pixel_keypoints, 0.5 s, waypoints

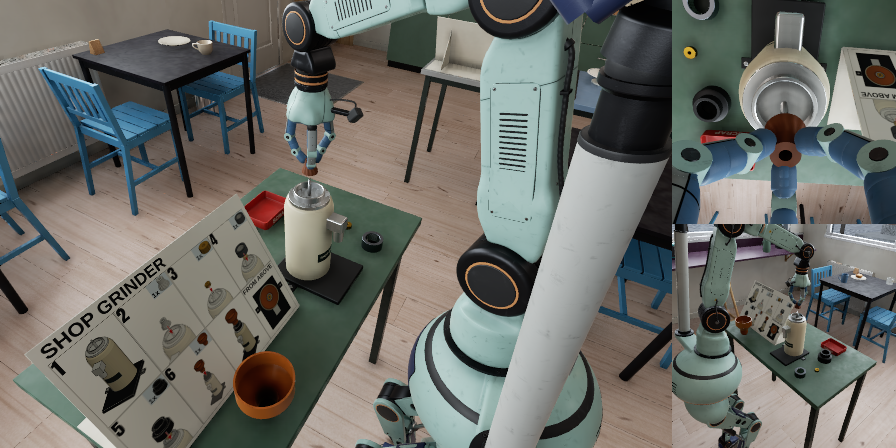R -53 -134 809, -5 77 64, -81 35 -48, 15, tips 0 -15 146, 15 8 146, -13 7 146. Base. Camera 742, 6 -76 -64

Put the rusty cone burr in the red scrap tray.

R449288582454367571447370580t500511495i485491492m515491492
